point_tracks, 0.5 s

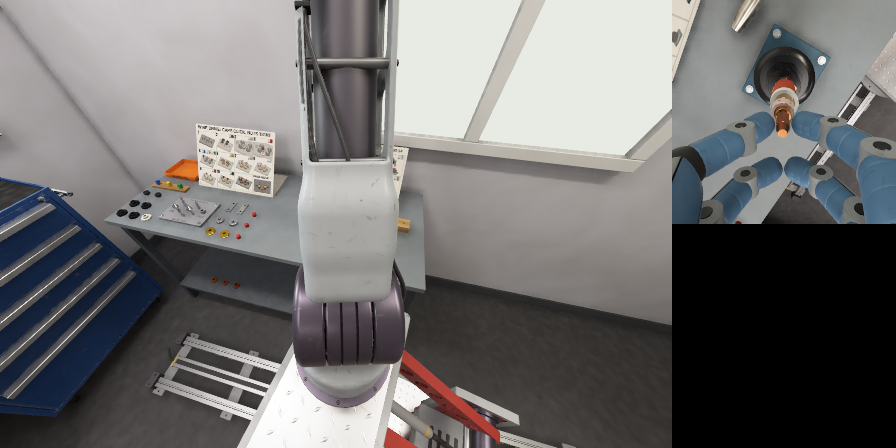R -3 -98 740, 0 68 73, 28 70 -66, 11, tips 19 -14 147, 18 13 146, -18 8 146, -18 -9 146. Base. Camera 1518, 0 -69 -72
0: (334.2, 161.1, 0.652)
1: (332.9, 190.4, 0.750)
2: (335.5, 196.2, 0.729)
3: (0.019, -0.014, 0.147)
4: (0.018, 0.013, 0.146)
5: (-0.018, 0.008, 0.146)
6: (-0.018, -0.009, 0.146)
base: (0.000, 0.000, 0.000)

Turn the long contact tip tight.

0: (338.7, 163.7, 0.644)
1: (333.3, 194.9, 0.735)
2: (343.1, 196.8, 0.729)
3: (0.019, -0.015, 0.147)
4: (0.018, 0.015, 0.146)
5: (-0.018, 0.015, 0.147)
6: (-0.018, -0.014, 0.146)
